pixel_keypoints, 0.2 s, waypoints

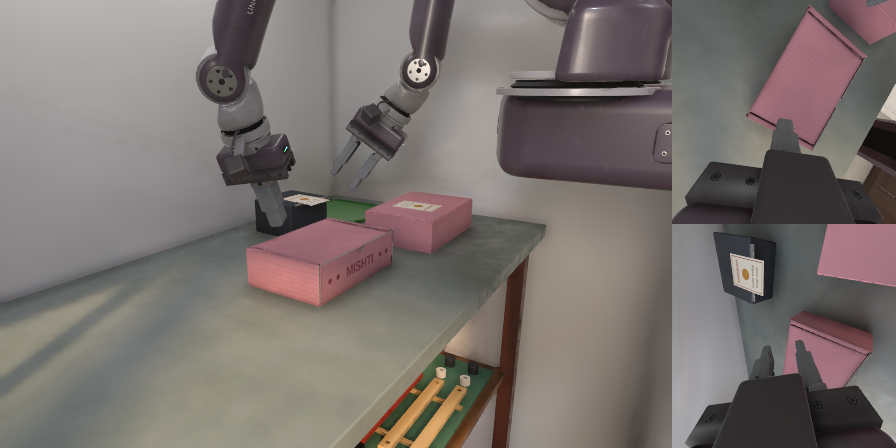R 20 -89 901, -55 74 39, 79 61 -5, 33. L -91 -13 750, 23 80 55, 95 -8 -29, 0. Base. Camera 318, -1 -96 -28

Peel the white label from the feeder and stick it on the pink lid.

R553367546499410554516442554 L418380522448482517436481525 B500500500
